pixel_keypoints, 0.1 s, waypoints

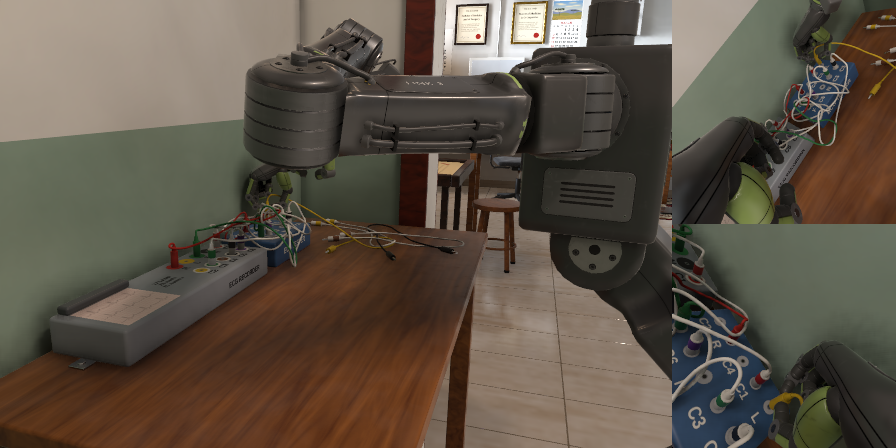R -154 -26 1237, -9 98 20, -97 -5 -23, 1, tips 18 33 107, 19 55 110, 7 45 63, -10 43 55, -22 42 50. L -41 -69 902, -1 97 23, 71 17 -68, 12, tips 17 -28 106, 18 -67 108, 6 -43 74, -10 -40 66, -21 -39 60. Base. Camera 333, 1 -97 -23

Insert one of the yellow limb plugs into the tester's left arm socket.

R434409501434490502428489503t502520488i505478483m500500500r500500501l500500501 L472320499481436497466432501t501501501i501500500m500500500r500500500l500500500 B500500500
